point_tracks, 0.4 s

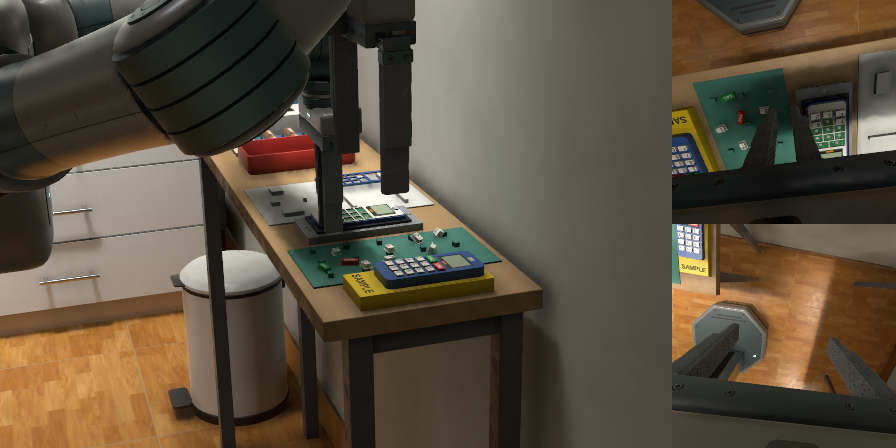R 32 -61 1056, 3 94 34, 30 31 -90, 128. L -8 -5 1544, 3 94 34, -27 -31 91, 20. Camera 555, -3 -94 -34
0: (365.8, 31.4, 1.016)
1: (344.4, 139.0, 1.123)
2: (395.7, 180.4, 0.990)
10: (326.3, 135.0, 1.504)
11: (325.8, 214.8, 1.562)
12: (333.3, 223.8, 1.526)

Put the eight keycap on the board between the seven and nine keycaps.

0: (365.8, 31.4, 1.016)
1: (344.5, 139.0, 1.123)
2: (395.4, 180.5, 0.990)
10: (324.2, 155.8, 1.479)
11: (323.8, 236.1, 1.538)
12: (330.9, 245.7, 1.501)
